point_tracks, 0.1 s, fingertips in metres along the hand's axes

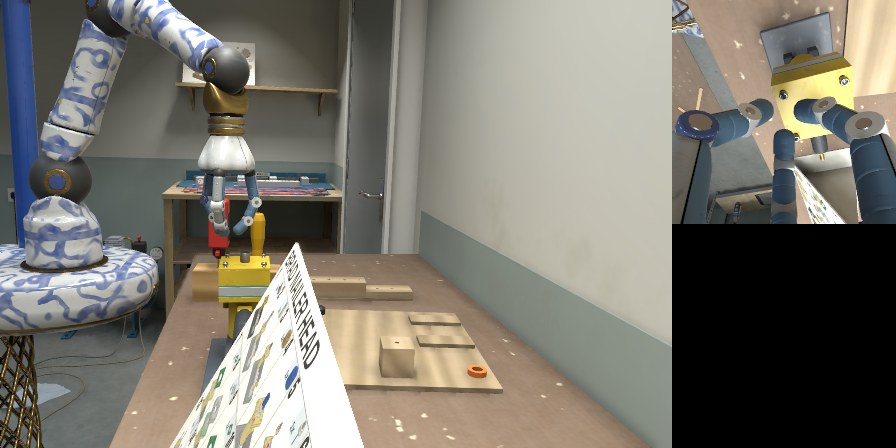R -180 4 910, -2 99 14, 81 10 -58, 20, tips 0 -18 147, 15 9 147, -15 9 147. Base. Camera 400, 3 -98 -18
0: (225.7, 152.6, 0.893)
1: (218.2, 224.3, 0.922)
2: (234.6, 226.8, 0.899)
3 thumb: (0.000, -0.018, 0.147)
4 index: (0.015, 0.009, 0.147)
5 middle: (-0.015, 0.009, 0.147)
base: (0.000, 0.000, 0.000)

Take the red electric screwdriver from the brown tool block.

0: (225.7, 152.7, 0.893)
1: (218.2, 224.3, 0.921)
2: (234.5, 226.8, 0.899)
5 middle: (-0.016, 0.009, 0.147)
base: (0.000, -0.001, 0.000)
